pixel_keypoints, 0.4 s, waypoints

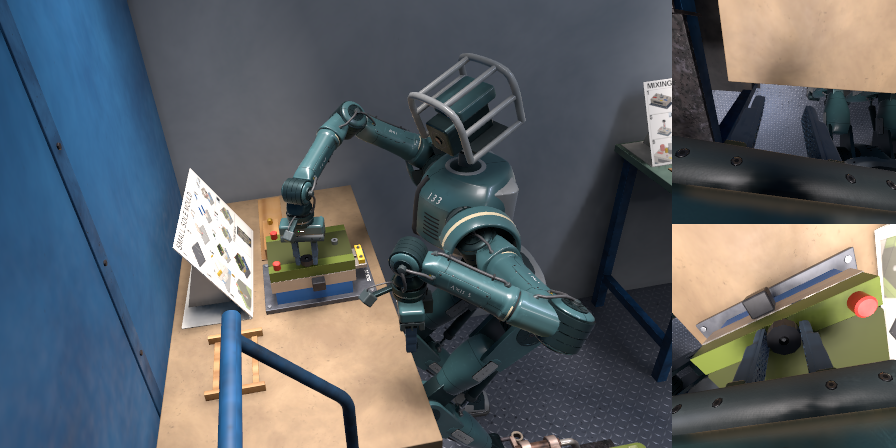R -77 94 1453, 8 83 55, -99 4 9, 35. L 152 233 1135, 9 83 56, 0 -56 83, 42. Base. Camera 1818, -8 -83 -55

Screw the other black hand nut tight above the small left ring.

R465495500483551499457552501 L571601500 B500500500
